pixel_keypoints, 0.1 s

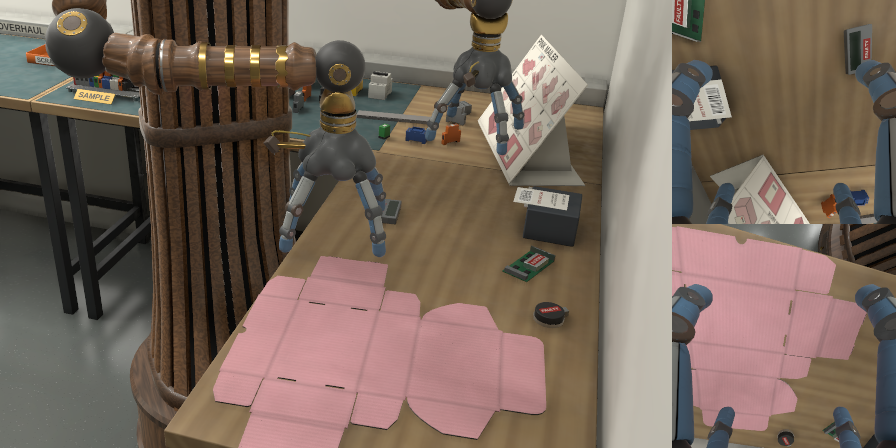R -2 -3 1379, -3 87 49, 74 -31 59, 195, tips 0 -110 179, 109 0 179, 0 109 179, -109 0 179. L 308 -211 1729, -3 87 49, -93 15 -32, 195, tips 0 110 179, 110 0 179, 0 -110 179, -110 0 179. Base. Camera 1707, 2 -87 -49

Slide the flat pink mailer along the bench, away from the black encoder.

R501416497458544489535476503 L644277500594364500679348500
